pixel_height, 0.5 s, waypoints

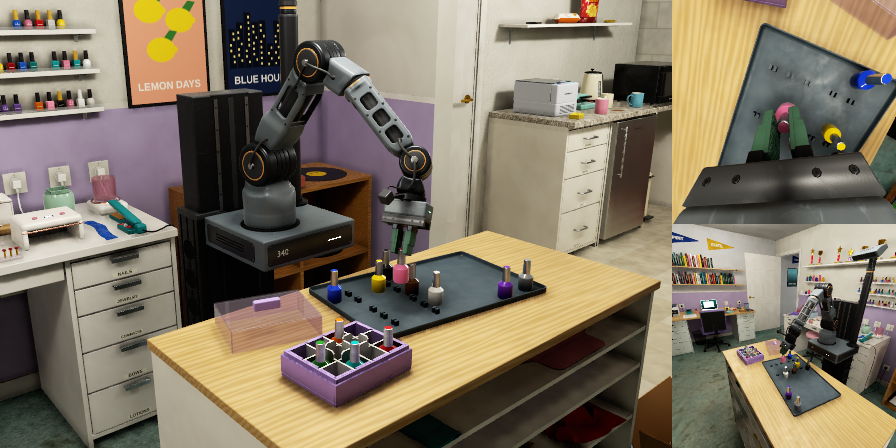R 140 479 1354, -18 91 -38, -90 1 44, 15. Base. Camera 622, 0 30 95, 100 0 0

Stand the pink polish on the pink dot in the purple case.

R370264168499501501485 B500500500
